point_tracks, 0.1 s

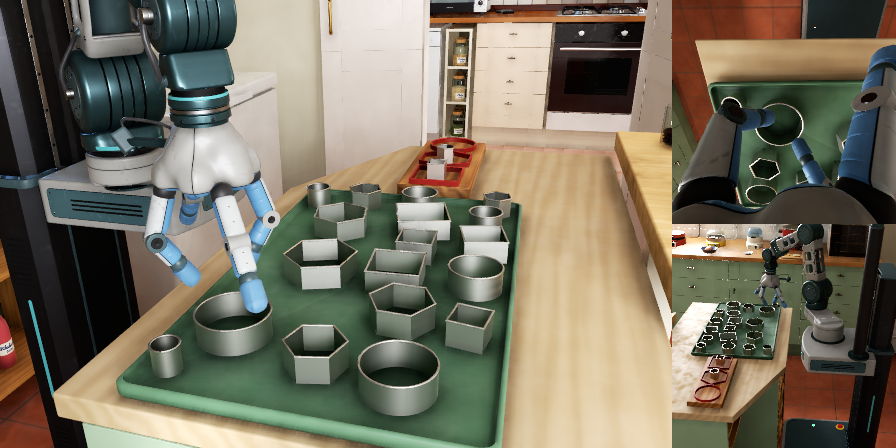R -129 44 677, 3 93 38, 89 -20 41, 40, tips 0 -30 157, 124 0 138, 0 30 158, -124 0 138. Base. Camera 383, -3 -93 -38
0: (204.9, 157.6, 0.632)
1: (190.0, 269.7, 0.664)
2: (243.3, 257.4, 0.689)
3: (0.000, -0.030, 0.157)
4: (0.124, 0.000, 0.138)
5: (0.000, 0.030, 0.158)
6: (-0.124, 0.000, 0.138)
base: (0.000, 0.000, 0.000)

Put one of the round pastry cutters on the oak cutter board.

0: (165.8, 176.6, 0.590)
1: (151.4, 294.2, 0.624)
2: (210.8, 282.8, 0.644)
4: (0.125, 0.000, 0.138)
6: (-0.124, 0.000, 0.139)
